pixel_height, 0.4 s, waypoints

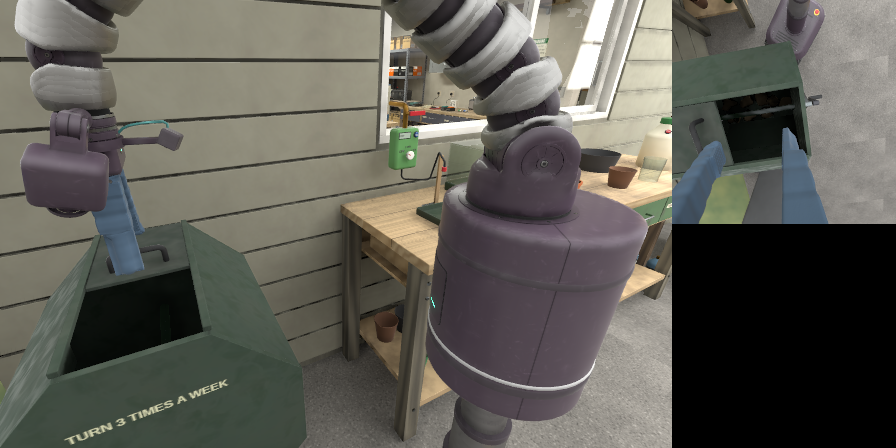R -308 253 428, 0 100 0, 45 0 -89, 96. Camera 545, 0 41 91, 100 1 0

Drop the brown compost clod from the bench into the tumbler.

done
